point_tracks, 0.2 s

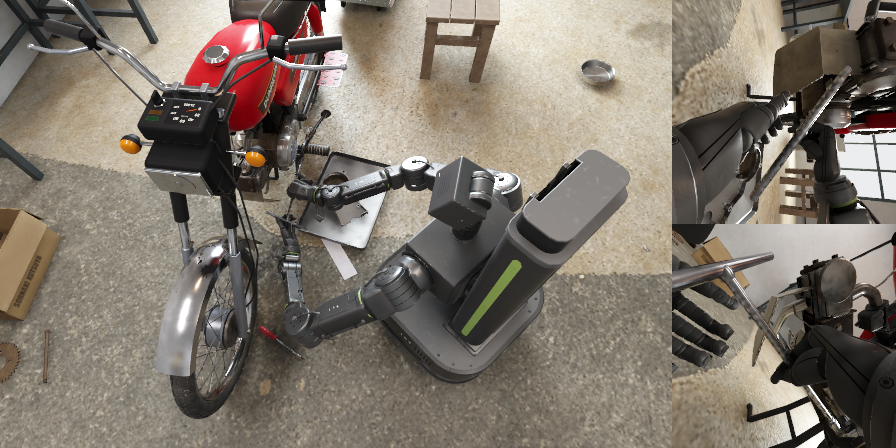R -172 -108 1568, -43 4 90, -84 -37 -39, 0, tips 9 46 98, 18 23 95, 5 38 49, -8 36 47, -18 35 43. L -148 -28 1525, 43 -90 -8, 60 35 -72, 0, tips 54 -81 67, 19 -66 88, 4 -68 93, -10 -63 89, -26 -56 76. Base. Camera 1551, -7 -47 -88
0: (300.4, 190.6, 1.460)
1: (291.1, 195.1, 1.572)
2: (286.3, 192.9, 1.565)
3: (0.009, 0.046, 0.098)
4: (0.018, 0.023, 0.095)
5: (0.005, 0.038, 0.049)
6: (-0.008, 0.036, 0.047)
7: (-0.018, 0.035, 0.043)
10: (280.0, 245.0, 1.534)
11: (295.4, 216.1, 1.518)
12: (292.5, 214.3, 1.533)
13: (0.054, -0.081, 0.067)
14: (0.019, -0.066, 0.088)
15: (0.004, -0.068, 0.093)
16: (-0.010, -0.063, 0.089)
17: (-0.026, -0.056, 0.076)
base: (0.000, 0.000, 0.000)

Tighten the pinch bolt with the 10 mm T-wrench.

0: (300.4, 190.2, 1.461)
1: (291.0, 194.9, 1.572)
2: (286.2, 192.8, 1.565)
3: (0.017, 0.078, 0.073)
4: (0.023, 0.004, 0.075)
5: (0.006, 0.038, 0.052)
10: (283.0, 246.6, 1.535)
11: (295.0, 216.4, 1.513)
12: (292.7, 214.9, 1.530)
14: (0.020, -0.068, 0.088)
15: (0.004, -0.070, 0.093)
16: (-0.011, -0.065, 0.089)
17: (-0.027, -0.058, 0.077)
base: (0.000, 0.000, -0.001)
